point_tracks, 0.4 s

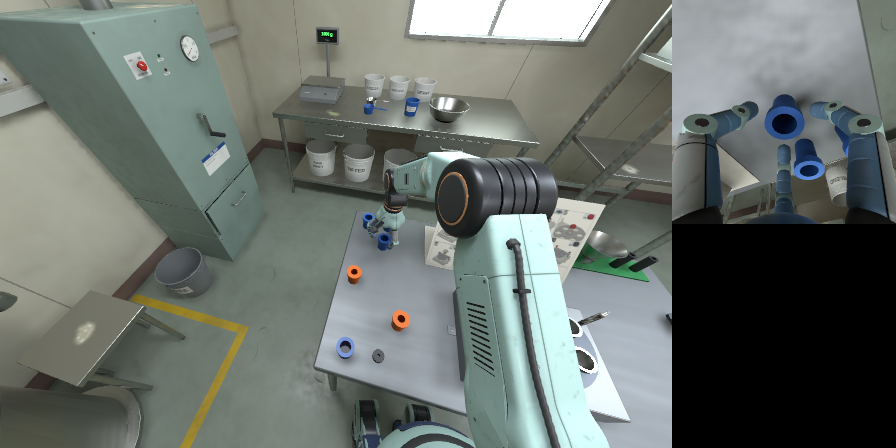R 179 47 816, 0 67 75, -26 -72 64, 67, tips 0 -41 147, 36 21 146, -36 21 147. Base. Camera 706, 0 -66 -75
0: (390.1, 213.0, 0.726)
1: (389.2, 245.3, 0.788)
2: (379.5, 227.3, 0.844)
3: (0.000, -0.041, 0.147)
4: (0.036, 0.021, 0.146)
5: (-0.036, 0.021, 0.147)
base: (0.000, 0.000, 0.000)

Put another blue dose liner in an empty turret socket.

0: (389.9, 213.9, 0.729)
1: (388.5, 245.1, 0.794)
2: (379.8, 228.7, 0.844)
3: (0.000, -0.035, 0.147)
4: (0.031, 0.018, 0.147)
5: (-0.030, 0.018, 0.147)
